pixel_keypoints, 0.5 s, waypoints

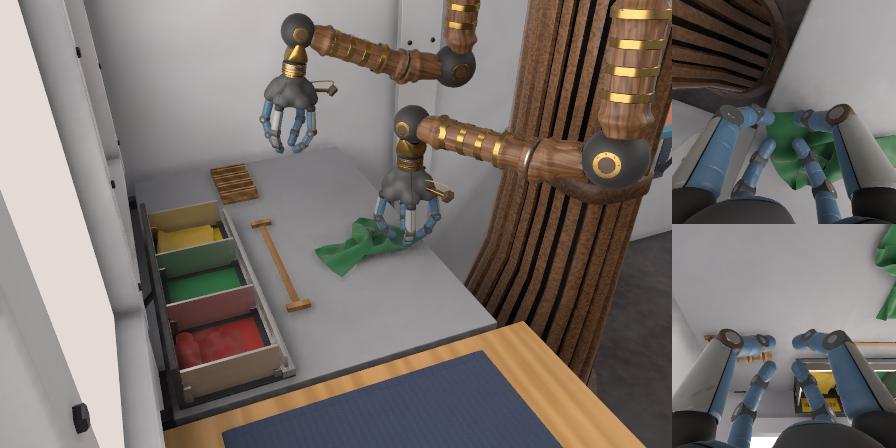R -129 -209 1485, -14 87 48, -40 39 -83, 40, tips 0 -30 179, 30 0 179, 0 30 179, -30 -1 178. L 170 21 1394, 2 84 54, 1 54 -84, 45, tips 0 32 179, 32 0 179, 0 -32 179, -32 0 179. Base. Camera 794, -2 -84 -54

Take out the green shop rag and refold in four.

R454312500456373502443384498i501499500m500500500r500500500 L571447501570520506567504495t500490500i493500500m500507500r509500500 B500500500
